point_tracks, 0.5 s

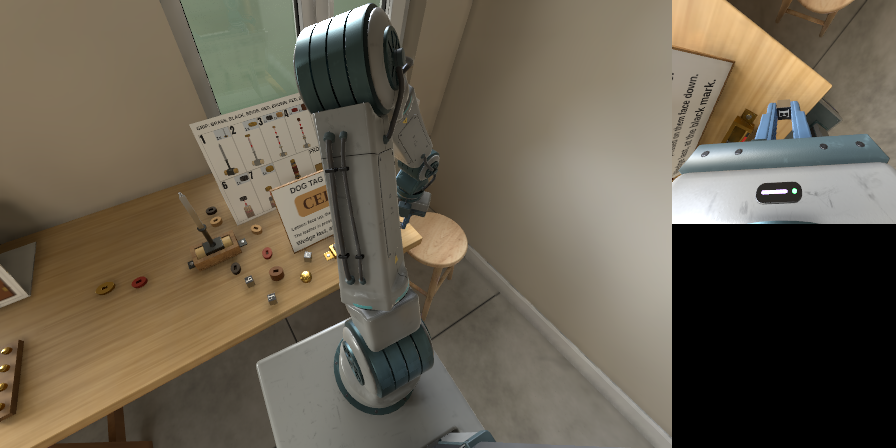R 180 -4 781, 0 61 79, 94 27 -20, 18. Camera 668, 0 -61 -79
0: (407.3, 192.4, 0.685)
1: (391.8, 220.0, 0.785)
2: (404.9, 223.6, 0.777)

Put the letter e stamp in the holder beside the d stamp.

0: (371.5, 190.2, 0.652)
1: (361.8, 219.1, 0.751)
2: (366.8, 223.7, 0.742)
